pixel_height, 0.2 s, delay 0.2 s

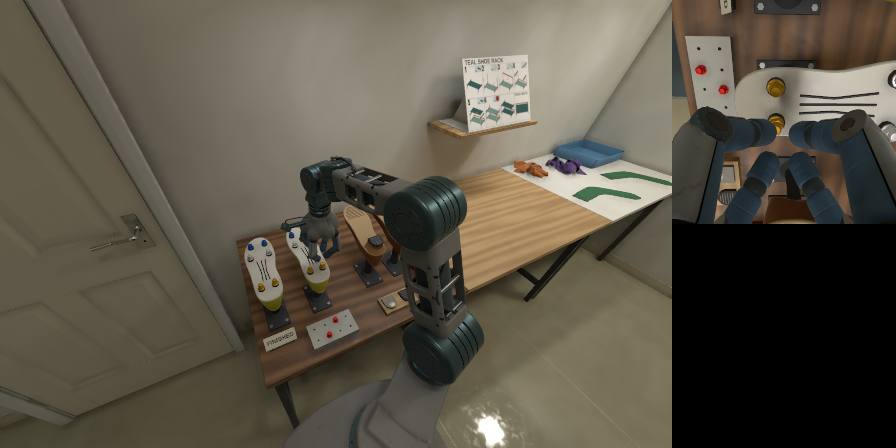R -48 550 528, -3 100 1, 34 0 94, 22, tips 0 -22 156, 19 0 156, 0 19 156, -19 0 156. Base. Camera 794, 0 64 77, 100 0 0

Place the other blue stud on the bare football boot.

R316246255504531513503t500500501i502500501m500503501r498500501 B500500500
